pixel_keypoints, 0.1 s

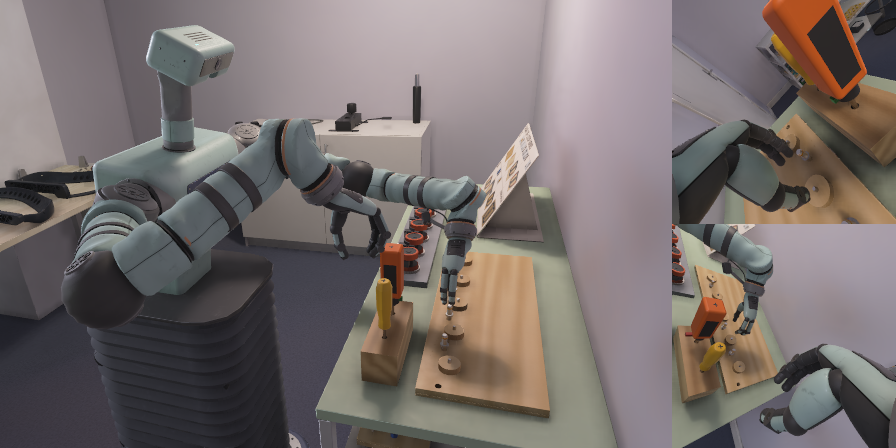R 35 41 763, 4 92 39, 97 -13 19, 30, tips 12 18 104, 20 60 105, 5 61 105. L 235 143 1017, 5 92 40, 29 -39 87, 36, tips 13 -15 105, 20 -64 106, 5 -64 105. Base. Camera 661, -5 -92 -40

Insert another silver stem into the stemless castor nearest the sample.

R518428500507540501535535499t500500500i500500500m500500500 L614524500613589503609613497t500500500i500500500m500500500 B500459500
